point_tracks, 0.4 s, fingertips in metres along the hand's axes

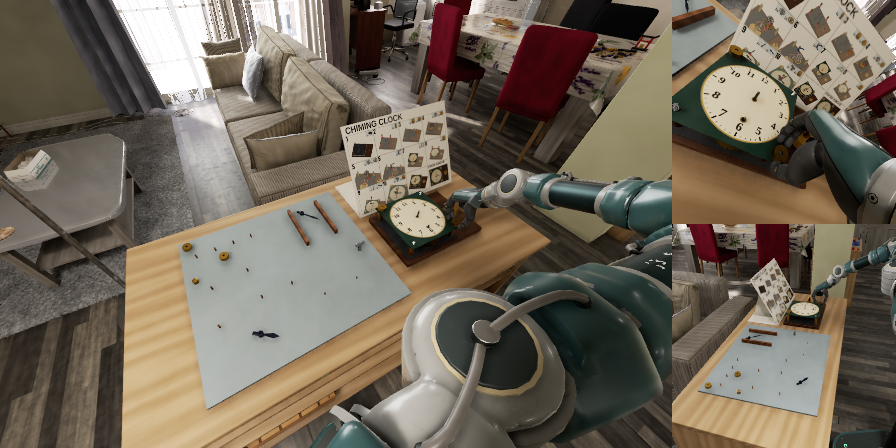R 354 -10 766, 1 69 72, -36 -67 65, 30, tips 15 24 125, 24 69 125, 6 69 125, -9 41 66, -21 39 60. Base. Head -49 47. Camera 644, 0 -68 -73
0: (469.7, 187.3, 0.679)
1: (460.7, 225.2, 0.750)
2: (449.5, 213.9, 0.782)
3 thumb: (0.015, 0.024, 0.125)
4 index: (0.024, 0.069, 0.125)
5 middle: (0.006, 0.069, 0.125)
6 ring: (-0.009, 0.041, 0.066)
7 little: (-0.021, 0.039, 0.060)
base: (0.000, 0.000, 0.000)
head: (-0.849, 0.822)

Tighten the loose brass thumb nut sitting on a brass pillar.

0: (469.4, 186.9, 0.678)
1: (463.2, 222.4, 0.755)
2: (446.1, 215.5, 0.775)
3 thumb: (0.016, 0.023, 0.125)
6 ring: (-0.010, 0.040, 0.065)
head: (-0.847, 0.822)
